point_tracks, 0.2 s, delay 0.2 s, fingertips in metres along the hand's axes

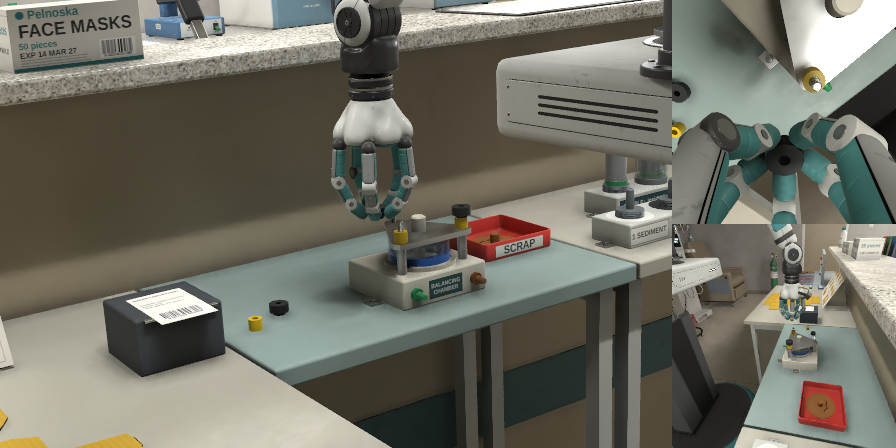R 55 -23 1508, 6 97 25, 43 21 -88, 21, tips 0 -18 146, 19 -6 147, 11 15 147, -11 15 146, -18 -6 147. Base. Camera 532, -6 -96 -26
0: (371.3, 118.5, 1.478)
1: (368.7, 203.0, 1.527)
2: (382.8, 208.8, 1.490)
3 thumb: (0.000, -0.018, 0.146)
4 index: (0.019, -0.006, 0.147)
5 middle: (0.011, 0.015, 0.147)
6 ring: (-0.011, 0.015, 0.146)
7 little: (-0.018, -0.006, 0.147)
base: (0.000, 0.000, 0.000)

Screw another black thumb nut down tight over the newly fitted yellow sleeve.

0: (394.3, 121.0, 1.516)
1: (393.0, 204.3, 1.558)
2: (403.5, 207.7, 1.536)
3 thumb: (0.000, -0.010, 0.143)
4 index: (0.005, -0.002, 0.140)
5 middle: (0.002, 0.005, 0.140)
6 ring: (-0.003, 0.006, 0.140)
7 little: (-0.005, -0.002, 0.140)
